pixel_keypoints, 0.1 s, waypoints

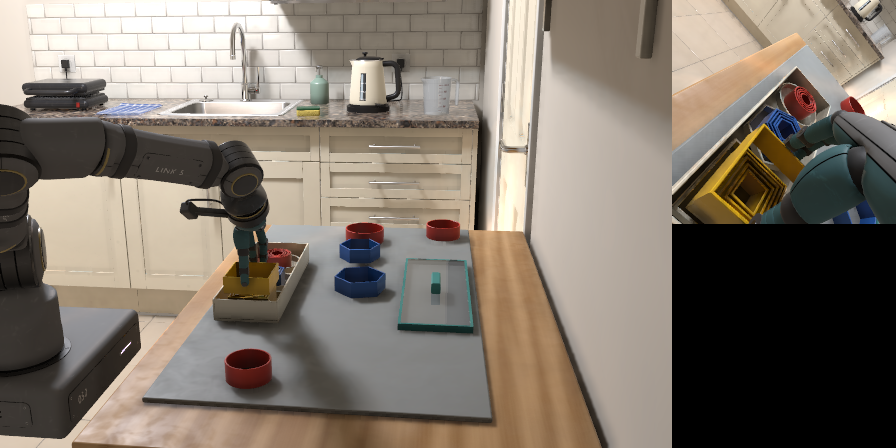R -136 74 1199, 2 96 28, 13 -28 95, 73, tips 13 -4 105, 18 82 106, 4 81 105. Base. Camera 487, -1 -96 -28

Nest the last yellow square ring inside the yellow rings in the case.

R412466504410586510421562498t500505501i500497501m500499500 B500500500
